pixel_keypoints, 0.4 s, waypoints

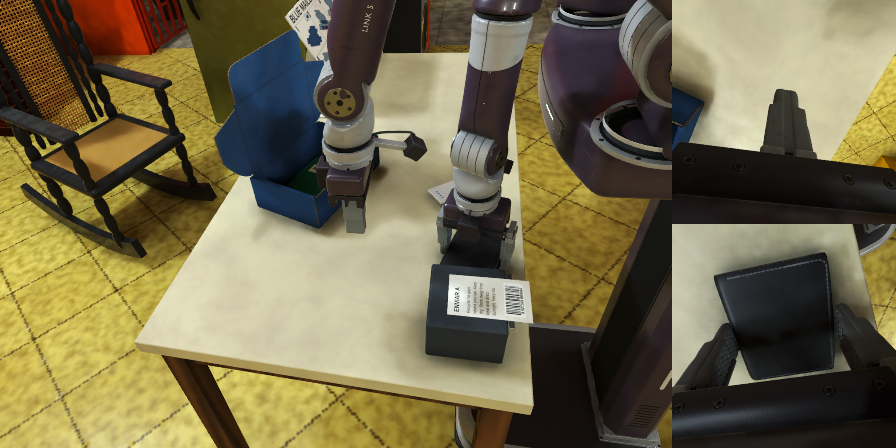R 241 49 841, 18 68 71, 87 23 -44, 94. L 30 0 735, 9 73 67, -20 68 -71, 0. Base. Camera 634, -11 -75 -66

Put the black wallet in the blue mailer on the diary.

R641468499616532489658550512 L513402501517506498520490503 B500500500
